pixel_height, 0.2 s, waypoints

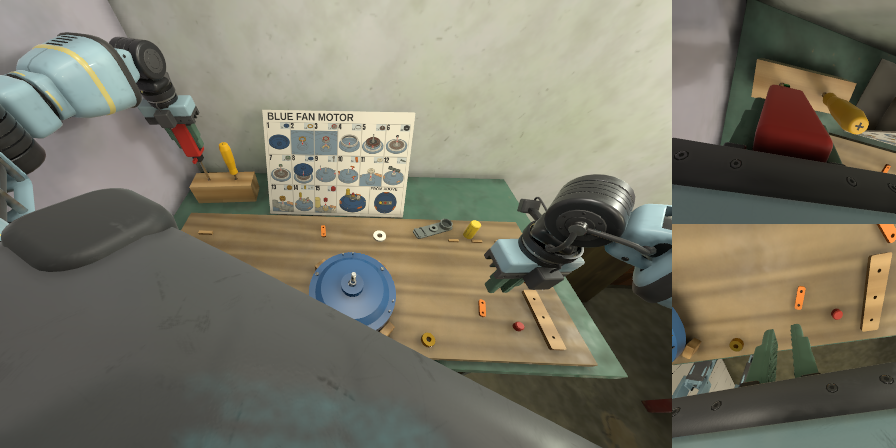R 310 426 202, -1 100 0, 100 1 3, 17. L -406 369 602, 0 99 12, 100 0 5, 42. Base. Camera 573, 0 77 64, 100 0 0

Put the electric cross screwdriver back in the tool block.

R498285148 L194153168499500500491 B500500500
